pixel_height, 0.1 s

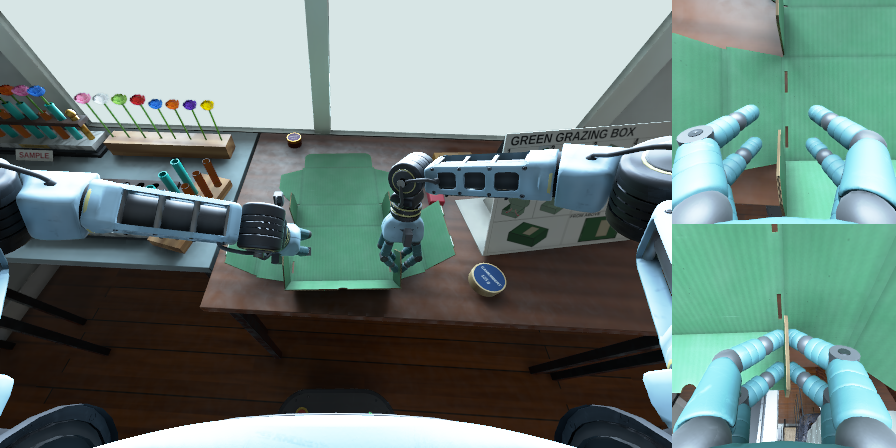R 140 555 293, 1 95 -30, 100 -1 -1, 0, tips 19 -4 129, 19 7 131, -19 8 130, -19 -5 130. L -113 538 329, 0 91 42, 100 0 0, 45, tips 19 31 131, 19 -31 131, -19 -31 131, -19 31 131. Base. Head 0 54. Camera 617, 0 81 59, 100 0 0

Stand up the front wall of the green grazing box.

R394258055473500501500t500527481i500458465m500463469r500538467 L287244079500500500501t500500500i500500500m500500500r500500500 B500500500
